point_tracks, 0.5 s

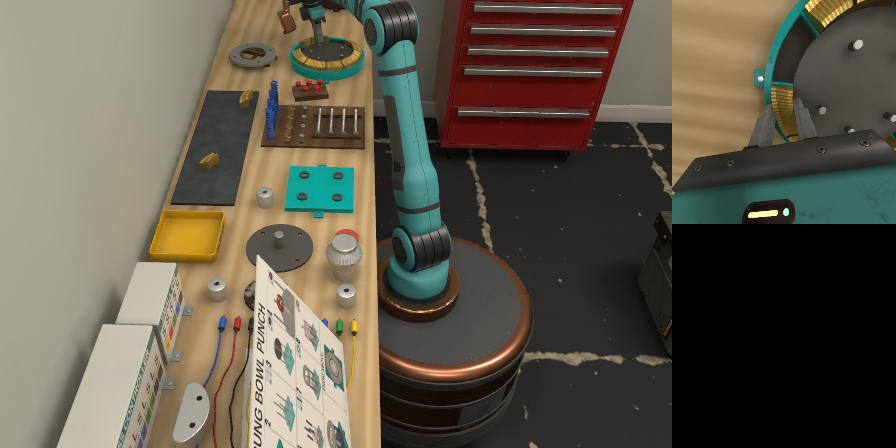R -59 -638 2221, 15 70 70, 29 65 -70, 26. Camera 1061, 1 -74 -67
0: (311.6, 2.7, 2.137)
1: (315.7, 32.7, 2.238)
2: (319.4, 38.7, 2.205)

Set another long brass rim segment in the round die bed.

0: (311.6, 3.1, 2.138)
1: (315.3, 32.2, 2.242)
2: (320.0, 39.8, 2.201)
